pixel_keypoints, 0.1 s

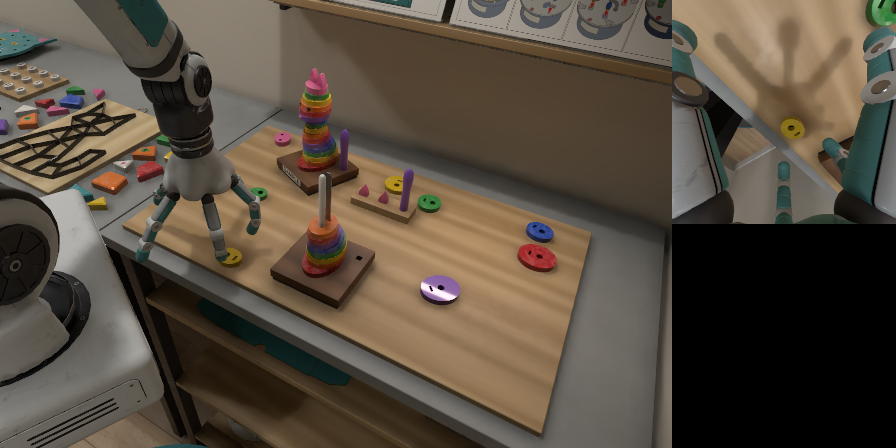R -201 9 762, 2 78 62, 86 31 -41, 145, tips 0 -118 127, 109 -36 131, 36 49 147, -36 50 146, -109 -36 131. Base. Camera 570, 3 -76 -65

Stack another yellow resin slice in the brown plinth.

R362424515342493512413540516t500500500i502499498m500500500r500500500l498499498 B500500500
